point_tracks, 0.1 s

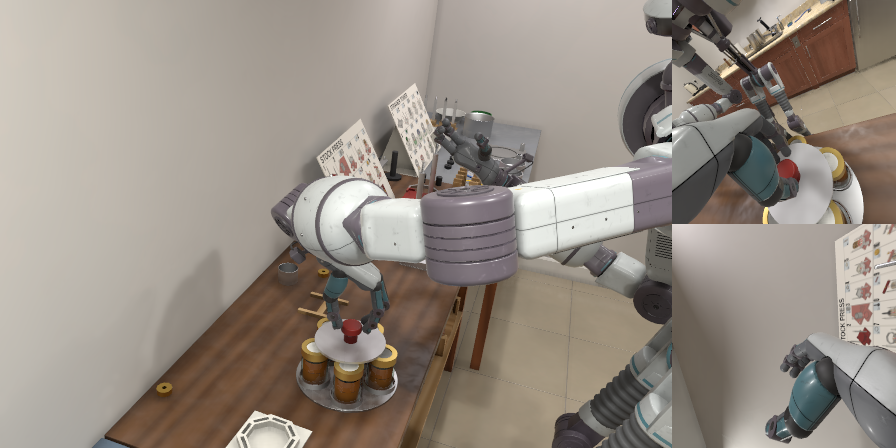R 319 -232 1621, -40 -43 -81, -76 -34 55, 80, tips 21 7 153, 33 108 155, 9 108 155. L 33 192 1263, -7 89 44, -100 -6 -4, 36, tips 25 -29 153, 34 -87 154, 7 -85 154. Base. Camera 862, 7 -90 -43
0: (471.1, 156.1, 1.718)
1: (477.9, 137.2, 1.593)
2: (443.5, 127.0, 1.649)
3: (0.021, 0.007, 0.153)
4: (0.033, 0.108, 0.155)
5: (0.009, 0.108, 0.155)
10: (357.1, 267.5, 1.210)
11: (337.7, 318.9, 1.262)
12: (366.0, 320.4, 1.265)
13: (0.025, -0.029, 0.153)
14: (0.034, -0.087, 0.154)
15: (0.007, -0.085, 0.154)
base: (0.000, 0.000, 0.000)

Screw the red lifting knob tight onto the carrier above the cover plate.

0: (471.3, 156.0, 1.718)
1: (478.1, 137.1, 1.593)
2: (443.8, 126.8, 1.648)
4: (0.034, 0.108, 0.154)
5: (0.009, 0.109, 0.155)
10: (361.9, 258.3, 1.177)
11: (337.7, 313.1, 1.223)
12: (374.5, 311.4, 1.238)
13: (0.023, -0.019, 0.153)
14: (0.034, -0.097, 0.154)
15: (0.008, -0.095, 0.154)
